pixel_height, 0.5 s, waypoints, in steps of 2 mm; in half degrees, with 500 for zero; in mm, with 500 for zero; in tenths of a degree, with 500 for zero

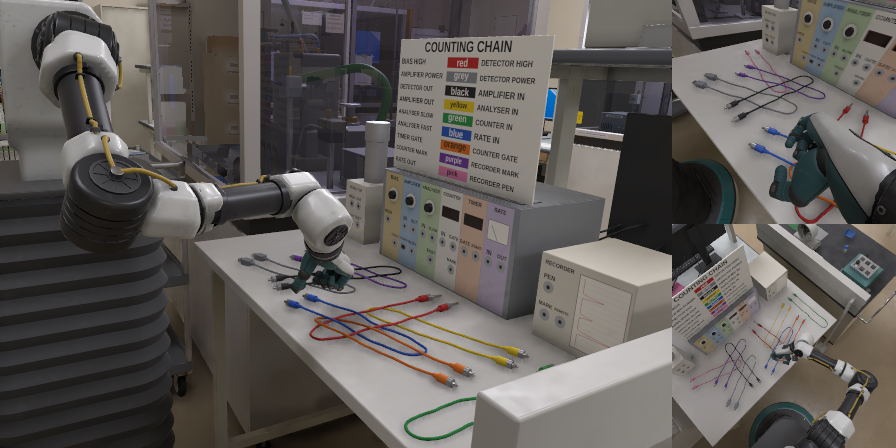R -40 402 985, -41 88 24, 58 5 81, 16, tips 17 25 106, 17 69 108, 6 44 74, -10 40 66, -21 39 60. Base. Camera 1266, 1 27 96, 100 -3 0

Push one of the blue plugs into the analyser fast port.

R296295418510511503499t500499500i500499500m500500500r500500500l501500499 B500500500
